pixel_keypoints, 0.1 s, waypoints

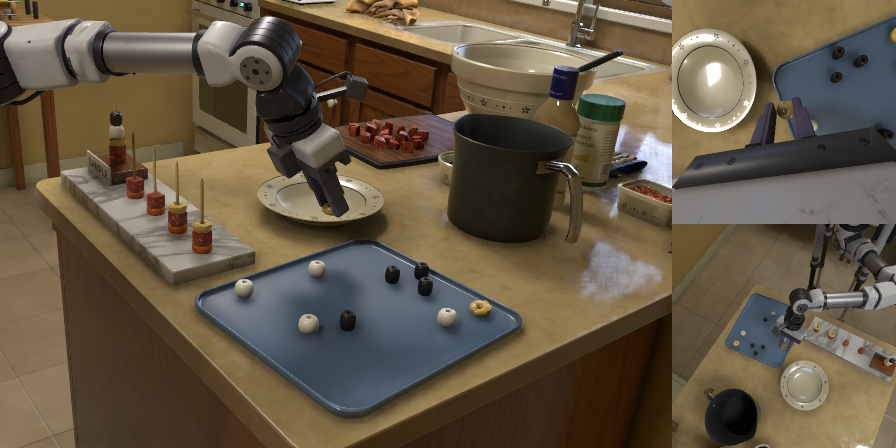R -5 -29 990, 33 72 61, 56 38 -74, 24. Camera 466, 7 -91 -41

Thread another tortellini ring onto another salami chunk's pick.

R424324509456431502468446504
